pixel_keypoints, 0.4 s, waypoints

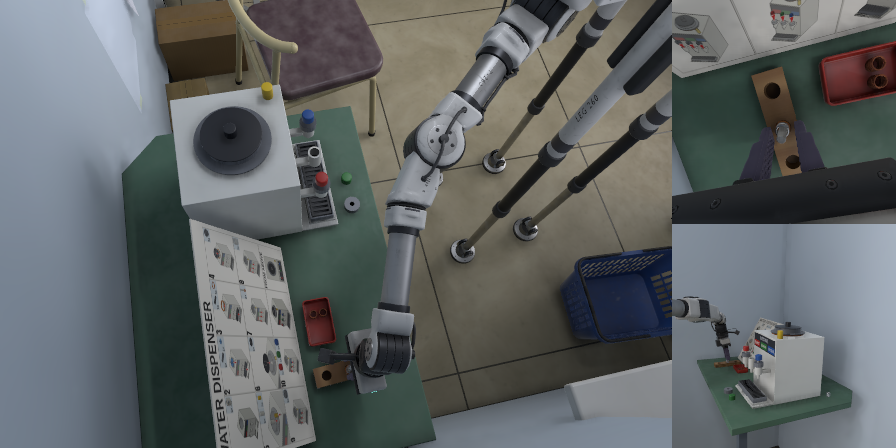R 31 294 1035, -25 37 90, -20 -92 32, 26. Base. Camera 1121, 5 -35 -94

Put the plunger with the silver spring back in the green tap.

R532700500515721502513702497 B500500500
